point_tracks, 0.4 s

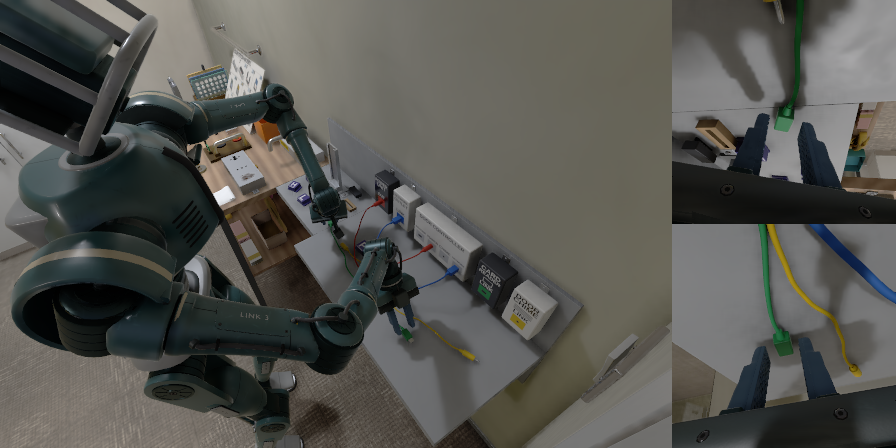R 169 252 843, 32 90 28, 88 -40 26, 30. L -20 -13 1132, 2 26 97, -99 16 -2, 30. Base. Camera 821, -11 -70 -71
0: (389.5, 283.3, 0.809)
1: (394.6, 329.3, 0.836)
2: (411.2, 319.8, 0.849)
10: (327.3, 208.5, 1.016)
11: (321.6, 220.4, 1.131)
12: (336.3, 218.0, 1.132)
base: (0.000, 0.000, 0.000)

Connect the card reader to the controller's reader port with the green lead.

0: (390.8, 289.1, 0.813)
1: (396.2, 334.5, 0.841)
2: (412.6, 324.9, 0.854)
10: (327.6, 210.3, 1.032)
11: (322.0, 221.8, 1.147)
12: (336.5, 219.4, 1.148)
